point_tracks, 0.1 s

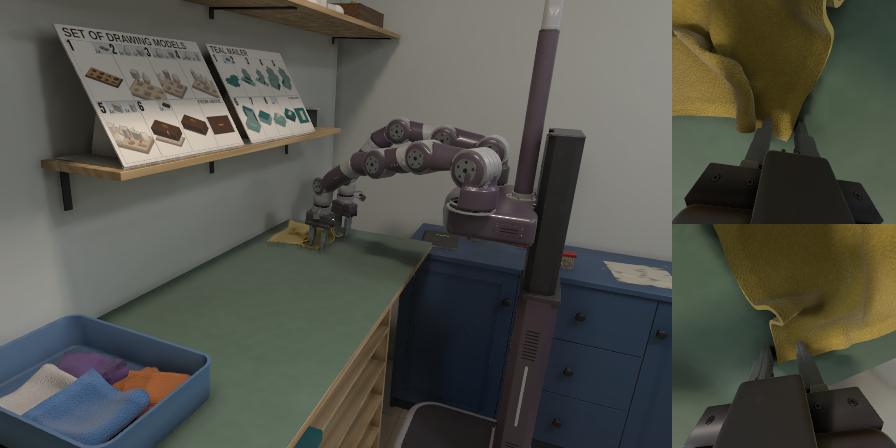R 24 29 1897, -9 94 33, -75 -28 60, 34. L -68 73 1740, -12 93 35, 93 22 -28, 34. Base. Camera 1463, 5 -95 -29
0: (344.0, 201.5, 1.857)
1: (346.4, 232.3, 1.880)
2: (336.0, 228.4, 1.913)
10: (319.9, 212.1, 1.698)
11: (323.2, 244.6, 1.733)
12: (309.7, 241.1, 1.748)
base: (0.000, 0.000, 0.000)

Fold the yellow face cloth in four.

0: (343.6, 203.1, 1.859)
1: (346.0, 233.8, 1.882)
2: (335.7, 229.8, 1.915)
10: (319.7, 213.5, 1.700)
11: (323.0, 245.9, 1.734)
12: (309.5, 242.4, 1.750)
